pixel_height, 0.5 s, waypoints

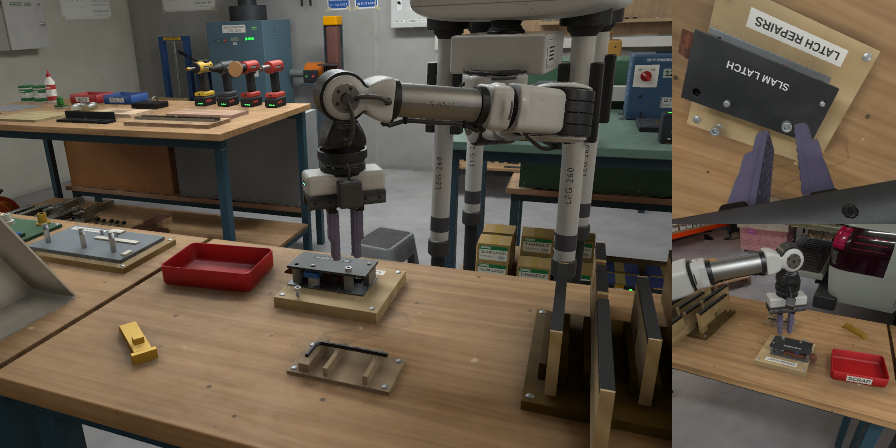R 3 320 789, 0 100 0, 97 0 22, 20. Base. Camera 404, -1 33 94, 100 4 0

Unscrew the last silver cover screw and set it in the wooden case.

R348261064500618500500 B500500500
